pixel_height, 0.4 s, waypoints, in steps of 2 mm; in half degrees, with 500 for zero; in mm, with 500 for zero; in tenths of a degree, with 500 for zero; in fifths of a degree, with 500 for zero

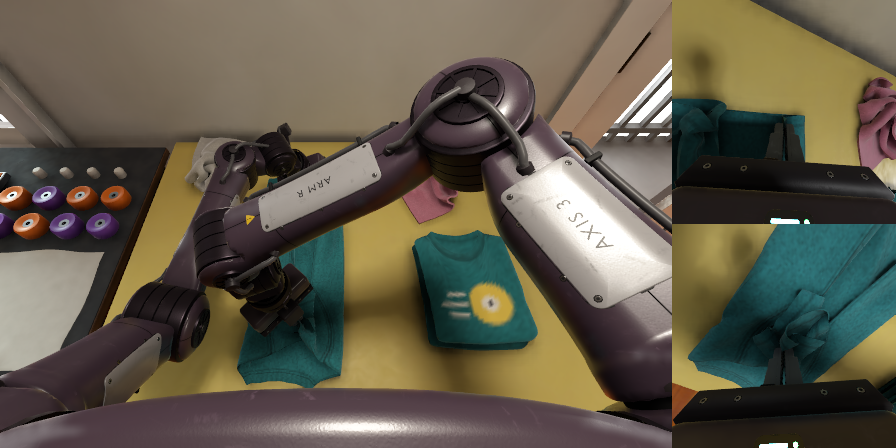R -79 605 191, 17 98 0, 69 -12 71, 3. L -36 614 530, 39 84 37, 91 -42 0, 3. Base. Head 0 56. Camera 1417, 0 83 55, 100 0 0

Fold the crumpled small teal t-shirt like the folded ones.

R287315407501500500505 L319183403500500500515 B500500500
